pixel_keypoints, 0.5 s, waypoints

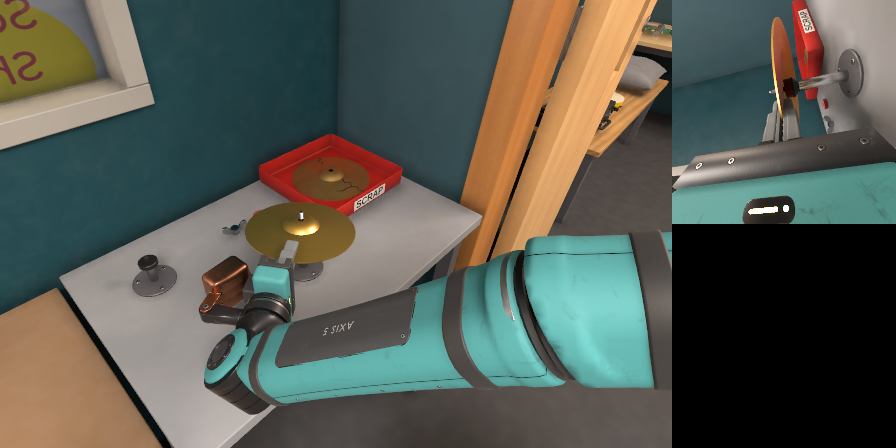R -75 43 684, 17 -63 76, -2 77 64, 2. Camera 587, 2 -77 -64

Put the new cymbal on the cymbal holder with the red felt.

R434624506454536507455546502
